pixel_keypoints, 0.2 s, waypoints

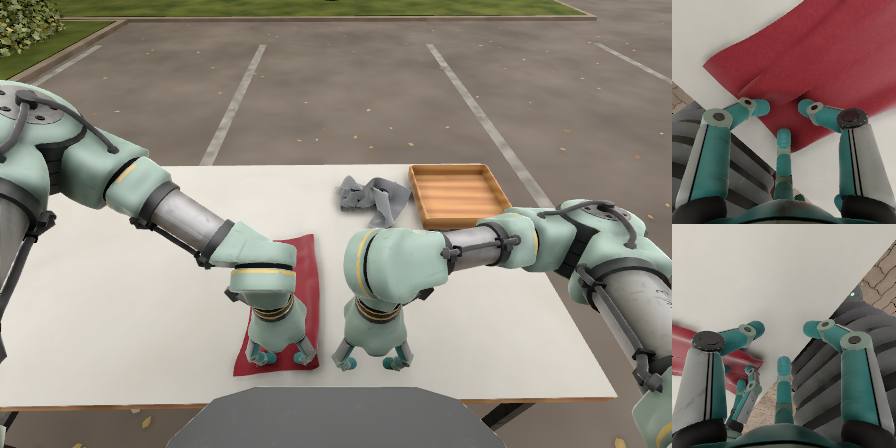R 55 211 522, 0 70 71, 1 71 -70, 51, tips 0 -34 147, 29 17 147, -29 17 146. L -91 225 568, 0 71 71, 0 -71 71, 38, tips 0 27 147, 24 -14 146, -23 -14 147. Base. Head 0 45. Camera 1397, 0 -71 -71

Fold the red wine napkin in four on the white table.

R538635500530656503534723497t500500500i500500500m500500500 L438633502449656508444713495t500504500i507496500m496498500 B500500500 E500500
